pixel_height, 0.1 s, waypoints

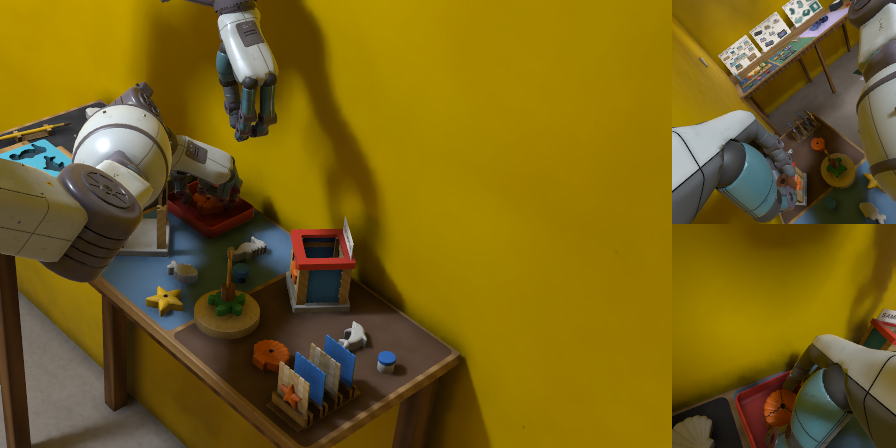R -116 1140 1653, 4 94 34, 100 -1 -7, 35, tips 21 20 153, 21 94 155, 9 55 78. L -56 884 1489, 0 100 0, -58 0 82, 11, tips 22 -40 153, 34 -72 154, 9 -71 154. Base. Camera 1166, 6 58 81, 100 -10 0

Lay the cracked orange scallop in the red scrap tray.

R207198026500500500503t500498500i500502500m500500500 L243123283500500499489t501491498i499506498m500503498 B500500500
